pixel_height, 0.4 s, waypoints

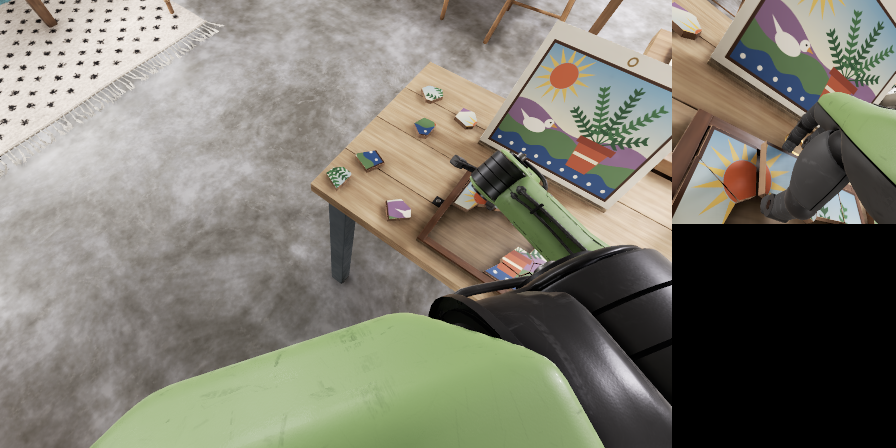R 371 633 374, 16 99 -3, 78 -11 62, 34, tips 15 13 125, 15 80 125, 7 45 62, -10 43 56. Base. Head -17 64. Camera 680, 0 90 43, 100 0 0

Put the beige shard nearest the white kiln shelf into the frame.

R501196044500500500485t500512499i501488499m500499501r500499500 B500500500 E500500
